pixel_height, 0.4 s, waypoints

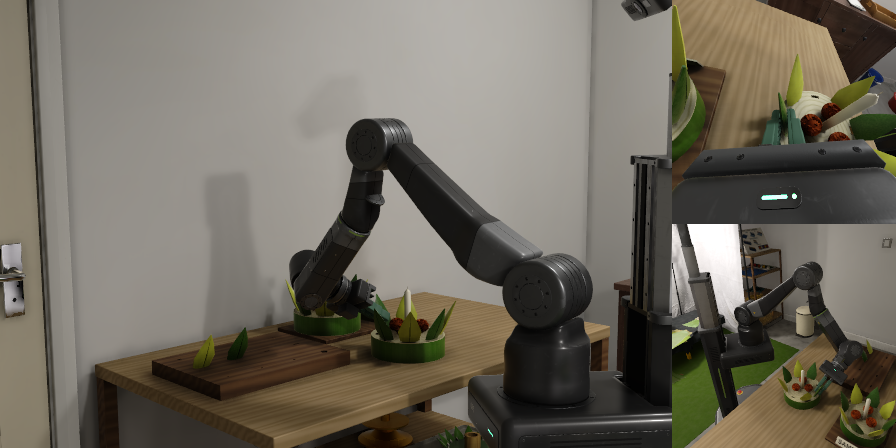R 99 461 1961, 74 55 40, 64 -38 -67, 9. Base. Camera 533, 0 13 99, 100 1 0

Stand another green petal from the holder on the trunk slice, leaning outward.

R381316071500500500512
